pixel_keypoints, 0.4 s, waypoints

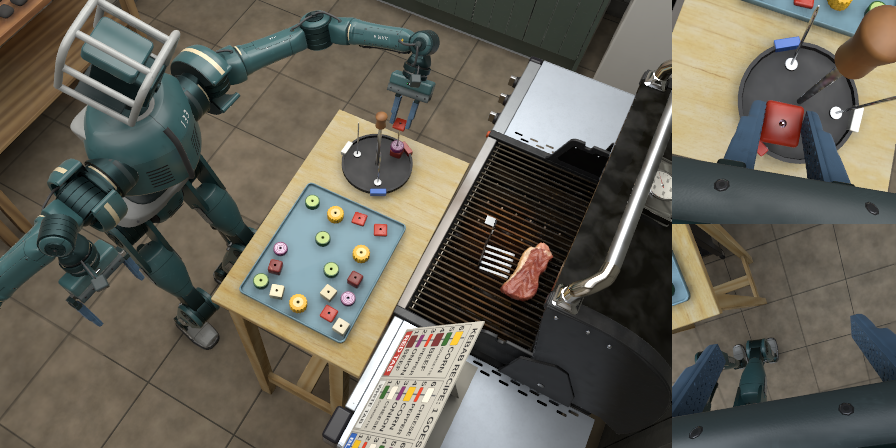R -443 148 1257, 24 61 75, -56 72 -41, 110. L 171 -271 1635, -24 86 46, -91 -36 20, 33. Base. Camera 1453, 0 -49 -87

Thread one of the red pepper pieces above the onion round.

R250557500 L574307535553364534569373535
